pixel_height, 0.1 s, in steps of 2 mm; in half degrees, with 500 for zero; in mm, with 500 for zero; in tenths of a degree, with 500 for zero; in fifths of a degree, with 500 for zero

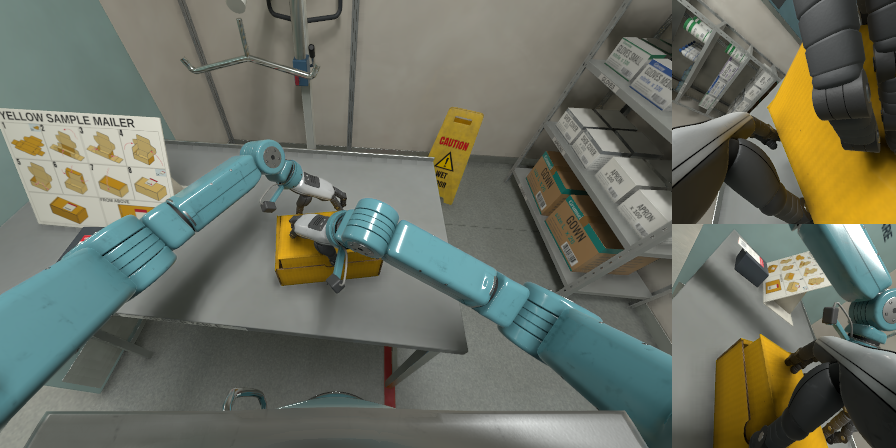R -47 487 314, -2 98 18, -80 -12 59, 95, tips 15 -6 123, 20 106 124, 4 104 125. L -42 526 451, -1 99 14, -99 1 -15, 95, tips 16 5 124, 22 -106 124, 4 -104 125. Base. Head 0 52. Camera 1452, 0 79 61, 100 0 0

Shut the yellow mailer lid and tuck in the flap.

R314251479490500497496t498502500i502495502m500500500 L319211463500501500499t501500500i501496498m500500500 B500500500
